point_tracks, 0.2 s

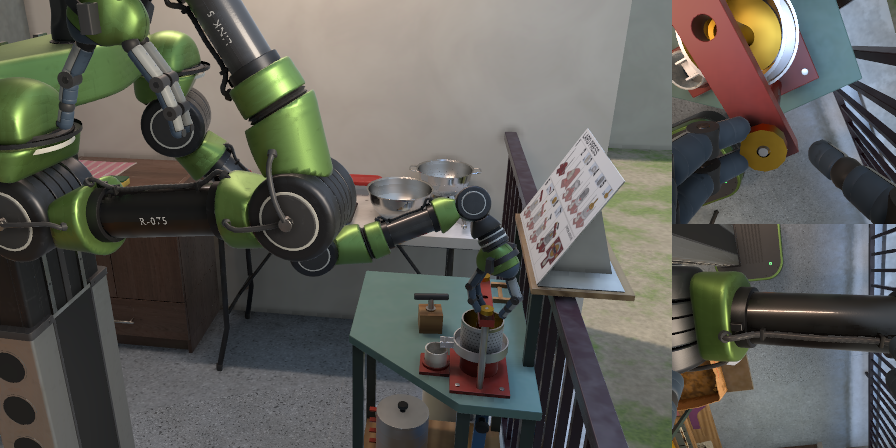R -249 -122 765, 1 92 40, 98 7 -19, 126, tips 0 -75 146, 12 74 147, -12 74 147. L 338 181 1414, 0 92 40, 76 26 -59, 37, tips 0 24 145, 12 -30 148, -12 -29 147. Base. Camera 1762, -1 -92 -40
0: (105.5, 10.8, 0.716)
1: (64.5, 115.9, 0.778)
2: (179.8, 121.1, 0.751)
3: (0.000, -0.075, 0.146)
4: (0.012, 0.074, 0.147)
5: (-0.012, 0.074, 0.147)
10: (497.1, 257.2, 1.367)
11: (503.9, 311.6, 1.398)
12: (479.9, 302.8, 1.431)
13: (0.000, 0.024, 0.145)
14: (0.012, -0.030, 0.148)
15: (-0.012, -0.029, 0.147)
base: (0.000, 0.000, 0.000)

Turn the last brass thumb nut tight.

0: (109.0, 10.6, 0.718)
1: (67.4, 115.6, 0.780)
2: (182.6, 120.9, 0.752)
10: (491.7, 250.8, 1.397)
11: (497.8, 303.7, 1.430)
12: (476.8, 296.2, 1.460)
13: (0.000, 0.025, 0.145)
14: (0.012, -0.022, 0.146)
15: (-0.012, -0.024, 0.146)
